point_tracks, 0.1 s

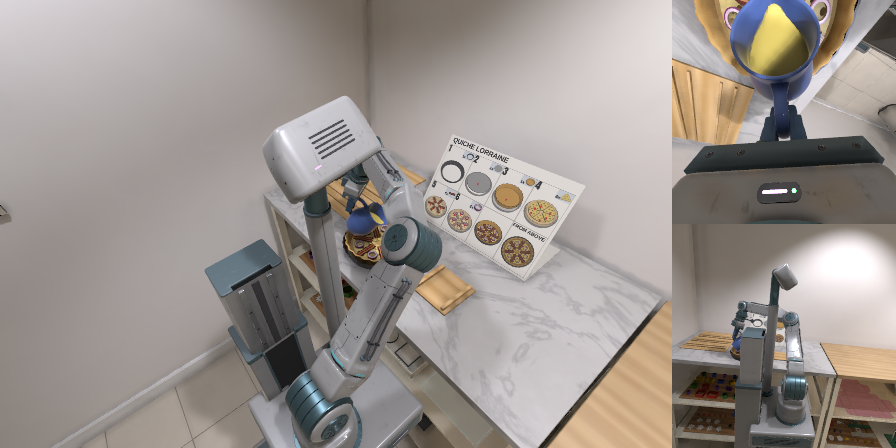R 47 -56 1086, -17 66 73, -40 63 -67, 13. Base. Camera 820, -10 -75 -65
0: (358.0, 177.0, 0.998)
1: (351.4, 202.4, 1.097)
2: (347.7, 208.5, 1.075)
base: (0.000, 0.000, 0.000)

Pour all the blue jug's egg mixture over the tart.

0: (362.8, 177.7, 0.993)
1: (352.2, 203.0, 1.088)
2: (349.8, 206.8, 1.075)
